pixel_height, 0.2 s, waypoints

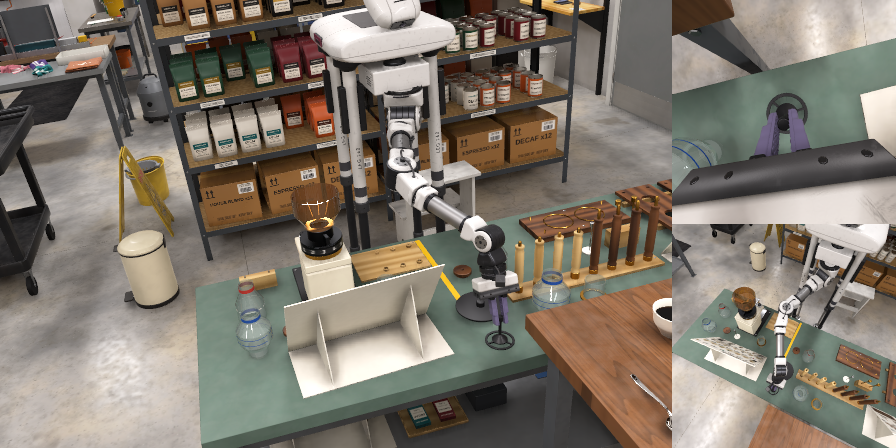R 316 1042 1276, 7 94 -32, -97 0 -22, 15. Base. Camera 1117, -6 48 88, 99 12 0

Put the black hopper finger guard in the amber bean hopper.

R499312095500500500485 B500500500
